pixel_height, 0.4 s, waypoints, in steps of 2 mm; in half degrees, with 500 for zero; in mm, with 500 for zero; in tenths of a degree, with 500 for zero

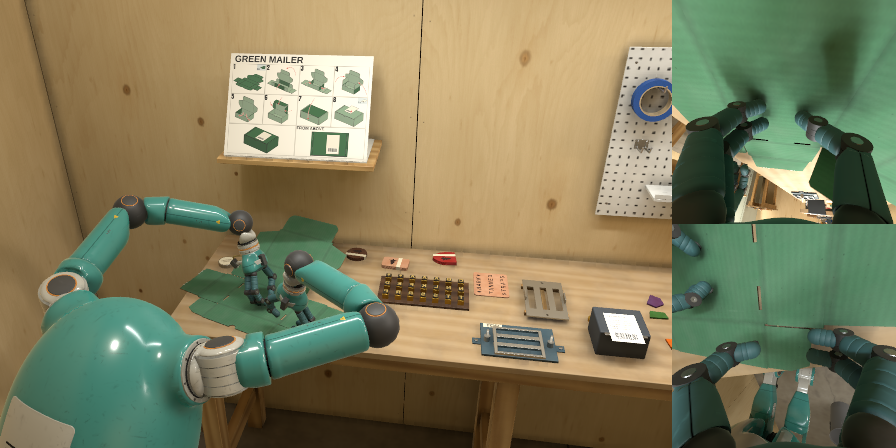R -152 1011 1326, -20 94 27, 85 31 -43, 46, tips 0 -32 130, 12 31 131, -12 30 130. L -220 1023 1461, 28 93 -23, 49 7 87, 30, tips 0 21 143, 12 -27 144, -12 -25 146. Base. Camera 1863, -1 47 88, 100 2 0

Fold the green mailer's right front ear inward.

R284331415494499508499t500500500i500500500m500500500 L266301411500500500504t500505502i500501502m500501500 B500500500
